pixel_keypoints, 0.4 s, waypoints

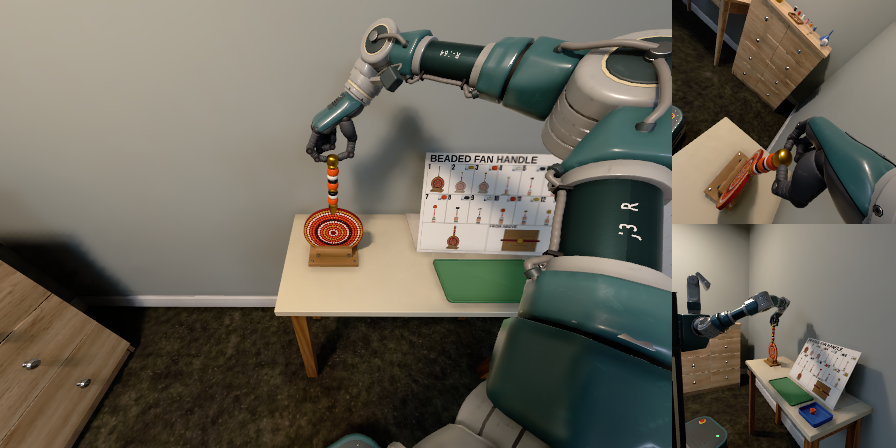R -8 -138 513, 2 75 66, -99 11 -9, 10, tips 16 29 106, 18 65 107, 6 44 66, -9 40 59, -21 39 53. Base. Head -25 42. Camera 555, 0 -74 -67

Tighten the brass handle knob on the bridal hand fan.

R494321499500409490492406510t502509497i501490496m500501497r499501498l500501499 B500500500 E501500
